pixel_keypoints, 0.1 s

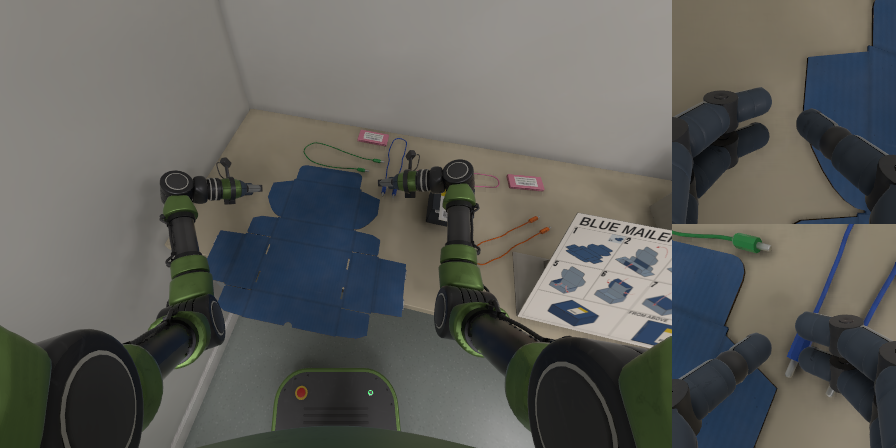R 162 -129 929, -37 -9 92, 93 -8 37, 15, tips 0 -16 145, 12 15 146, -12 16 146. L -257 -109 920, 31 -11 94, 95 0 -31, 15, tips 0 16 146, 12 -16 147, -12 -16 146. Base. Head 0 58. Camera 1576, 0 -53 -85

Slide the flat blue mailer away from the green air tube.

R573435500544438498556437502t500500500i500500500m500500500 L392446500423446499411447502t500500500i500500500m500500501 B461540467
